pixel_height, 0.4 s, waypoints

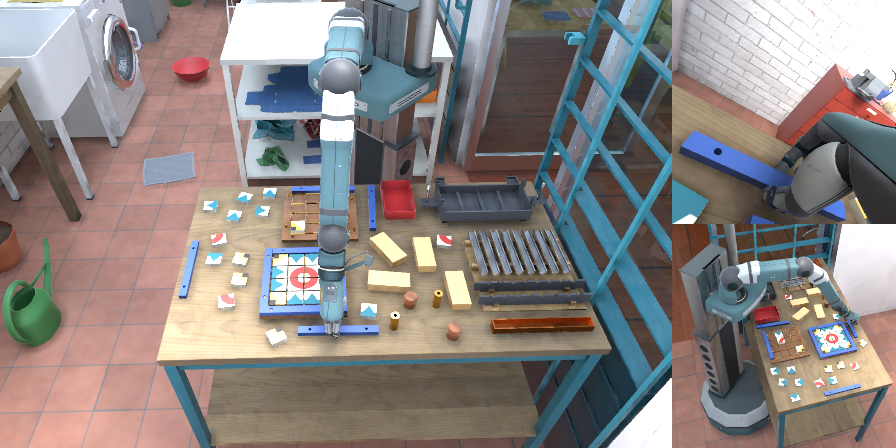R 4 1051 710, 10 99 -2, -21 0 -98, 8, tips 15 30 124, 15 63 126, 7 43 74. Base. Camera 1067, 0 70 72, 100 0 0

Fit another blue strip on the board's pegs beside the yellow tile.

R339332016501472519492t501509498i501492498m500500495 B500500500
